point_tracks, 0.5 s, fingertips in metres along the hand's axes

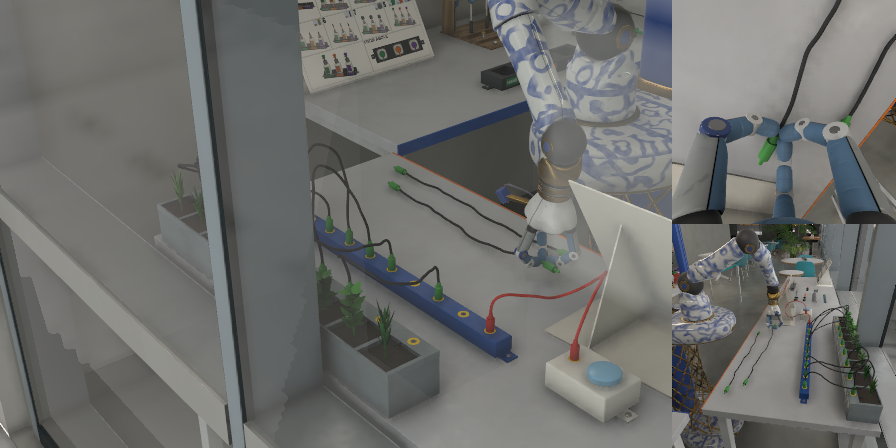R 369 69 1926, -3 81 58, 86 -28 43, 3, tips 0 -14 132, 1 2 133, -10 7 130. Base. Camera 1013, -5 -88 -47
0: (551.1, 206.5, 1.856)
1: (536.2, 263.5, 1.921)
2: (546.3, 259.6, 1.931)
3 thumb: (0.000, -0.014, 0.132)
4 index: (0.001, 0.002, 0.133)
5 middle: (-0.010, 0.007, 0.130)
base: (0.000, 0.000, 0.000)

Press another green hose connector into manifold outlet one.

0: (539.0, 179.9, 1.810)
1: (521.2, 245.3, 1.851)
2: (523.1, 241.0, 1.869)
3 thumb: (0.000, -0.006, 0.128)
4 index: (-0.009, -0.006, 0.124)
5 middle: (-0.003, 0.002, 0.126)
